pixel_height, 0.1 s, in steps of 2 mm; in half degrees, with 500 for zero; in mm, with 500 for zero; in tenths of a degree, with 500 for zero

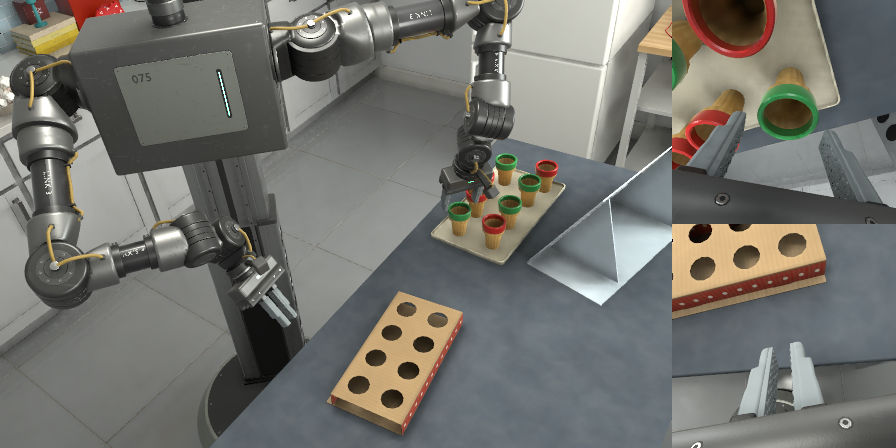R -202 932 852, 53 79 -31, -51 0 -86, 13. L 200 943 1195, -8 96 28, -96 0 -27, 68. Base. Camera 1905, -7 63 77, 99 11 0

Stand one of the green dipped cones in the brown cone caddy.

R286316487 L460208469500500500500 B500500500
